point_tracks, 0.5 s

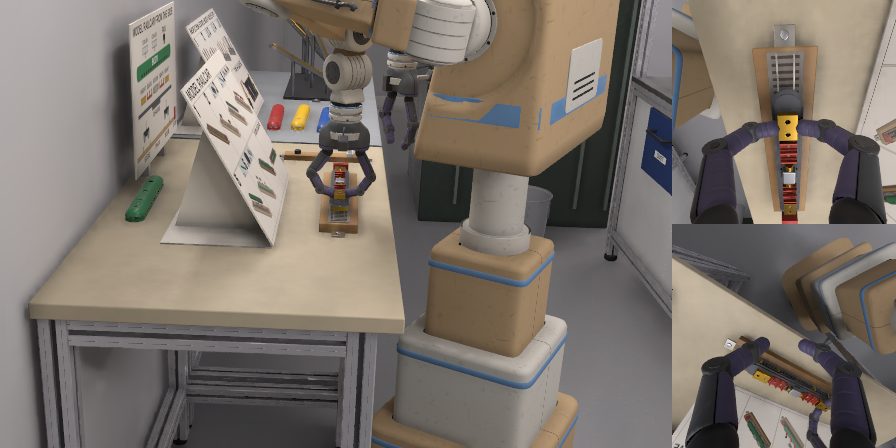R 125 -171 1768, -4 94 34, 50 31 -81, 33, tips 0 -25 146, 0 25 146. L 11 -49 1619, -4 94 34, -100 -4 -1, 16, tips 0 21 130, 0 -12 130. Base. Camera 548, 4 -94 -34
0: (400.4, 79.9, 1.727)
1: (389.4, 135.7, 1.790)
2: (404.1, 141.9, 1.747)
3: (0.000, -0.025, 0.146)
4: (0.000, 0.025, 0.146)
10: (343.7, 133.8, 1.578)
11: (331.0, 196.4, 1.619)
12: (350.6, 197.2, 1.619)
13: (0.000, 0.021, 0.130)
14: (0.000, -0.012, 0.130)
base: (0.000, 0.000, 0.000)

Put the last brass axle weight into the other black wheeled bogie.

0: (400.4, 79.8, 1.728)
1: (389.5, 135.7, 1.790)
2: (404.0, 141.9, 1.747)
3: (0.000, -0.026, 0.146)
10: (343.5, 136.0, 1.580)
11: (328.9, 198.4, 1.620)
12: (352.3, 199.4, 1.621)
13: (0.000, 0.025, 0.130)
14: (0.000, -0.017, 0.130)
